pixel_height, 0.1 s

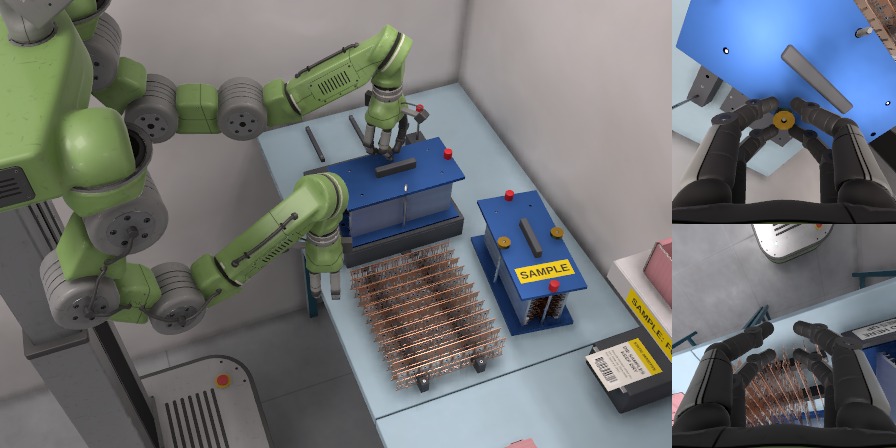R -53 1163 843, 0 100 -1, -2 1 100, 21, tips 18 -18 147, 18 18 146, -18 18 146, -18 -18 147. L 75 1078 1136, 0 100 0, -54 0 -84, 12, tips 19 14 147, 18 -14 147, -18 -14 146, -18 14 147. Base. Camera 1278, -2 76 65, 100 3 0

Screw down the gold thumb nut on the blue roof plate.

R325284115500500500501t500499500i500500501m500500501r500500500 L385147200500502500496t500497500i500504500m500502500r500497500 B500500500
